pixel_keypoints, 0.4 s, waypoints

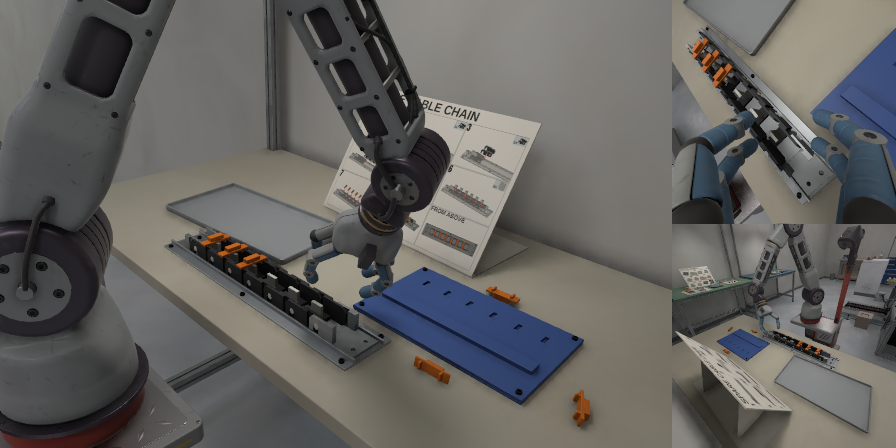R 9 74 826, -31 55 78, 94 29 18, 65, tips 18 -40 147, 18 40 147, -18 40 147, -18 -40 147. Base. Camera 1341, 3 -91 -42

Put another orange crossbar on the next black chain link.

R579522431541597451600635390t500500500i500501500m500501500r500499500 B500500500
